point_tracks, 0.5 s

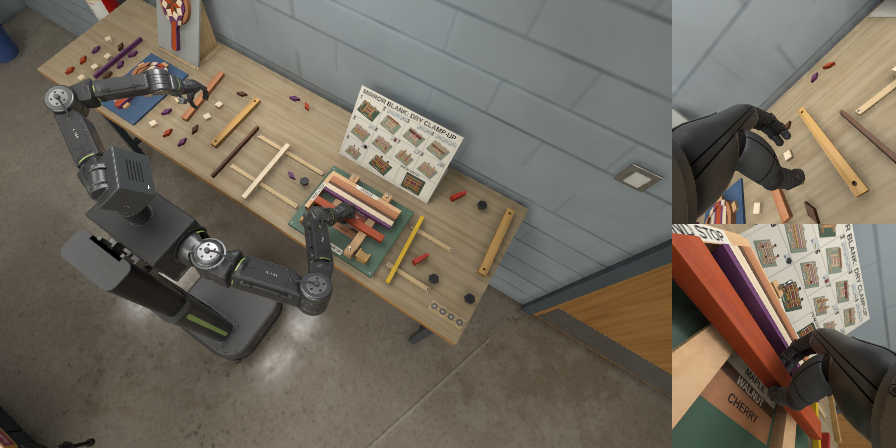R 45 -22 1422, 39 43 81, 57 -81 16, 23, tips 12 22 104, 19 58 105, 6 59 105, -8 36 47, -18 36 43. L -510 -459 1423, 0 40 92, -56 76 -33, 40, tips 13 -13 104, 20 -66 105, 5 -65 105, -9 -34 55, -18 -33 50. Base. Camera 1355, 0 -39 -92
0: (334.5, 201.9, 1.325)
1: (343.8, 221.9, 1.419)
2: (350.3, 212.6, 1.425)
3: (0.012, 0.022, 0.104)
4: (0.019, 0.058, 0.105)
5: (0.006, 0.059, 0.105)
6: (-0.008, 0.036, 0.047)
7: (-0.018, 0.036, 0.043)
10: (187.7, 76.8, 1.313)
11: (193.7, 106.0, 1.414)
12: (204.5, 95.6, 1.433)
13: (0.013, -0.013, 0.104)
14: (0.020, -0.066, 0.105)
15: (0.005, -0.065, 0.105)
16: (-0.009, -0.034, 0.055)
17: (-0.018, -0.033, 0.050)
base: (0.000, 0.000, 0.000)

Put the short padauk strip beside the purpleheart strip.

0: (333.8, 201.9, 1.328)
1: (342.4, 222.9, 1.421)
2: (350.3, 211.6, 1.429)
3: (0.012, 0.017, 0.104)
4: (0.020, 0.063, 0.105)
5: (0.006, 0.064, 0.105)
6: (-0.008, 0.035, 0.047)
10: (187.7, 76.7, 1.314)
11: (193.8, 105.9, 1.414)
12: (204.5, 95.6, 1.433)
